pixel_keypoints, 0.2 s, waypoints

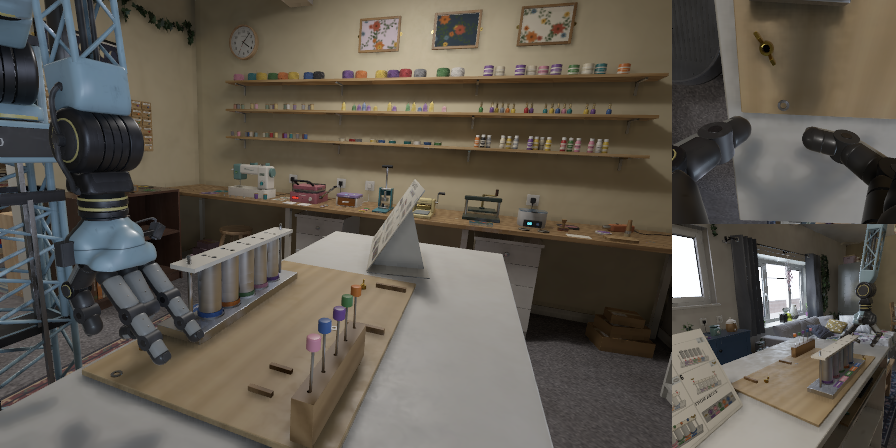R -332 161 538, -5 98 21, 93 12 -34, 47, tips 0 -44 170, 30 125 157, 0 27 160, -30 124 157. Base. Camera 369, 5 -98 -21

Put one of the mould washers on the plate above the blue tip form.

R273578509266684503292697512t500510488i500500500m500495500r500500500 B500500500
